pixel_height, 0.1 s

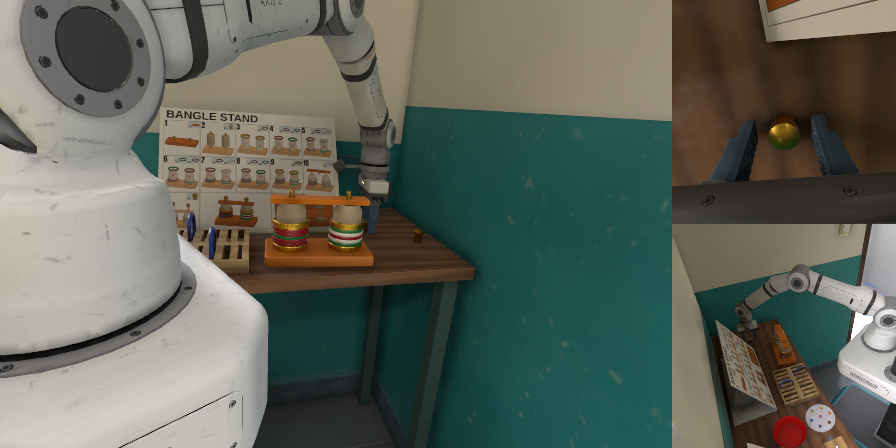R 102 283 864, 0 100 0, -17 0 99, 46. Base. Camera 302, 2 32 95, 100 -7 0

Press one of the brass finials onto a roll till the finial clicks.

R367224017500500500500 B500500500
